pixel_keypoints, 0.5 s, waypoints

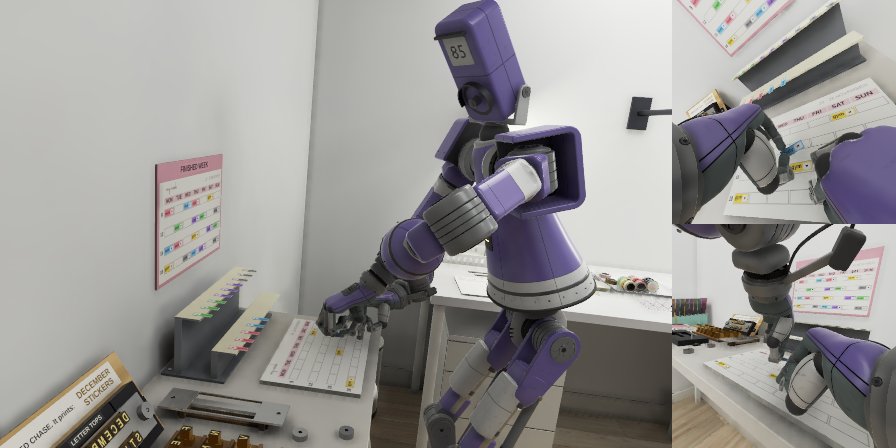R 57 256 1145, -37 80 -46, -82 -52 -25, 0, tips 21 44 80, 17 47 124, 6 43 74, -10 40 66. L 1 256 1106, -13 98 16, 97 9 25, 1, tips 17 -34 106, 19 -56 108, 7 -44 68, -10 -41 61. Base. Camera 519, 8 -98 -21

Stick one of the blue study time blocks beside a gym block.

R540597500t500500500i500501501m500500500r500500500 L525613493521691492515688498t500498499i500501499m500500501r500500501 B500500500
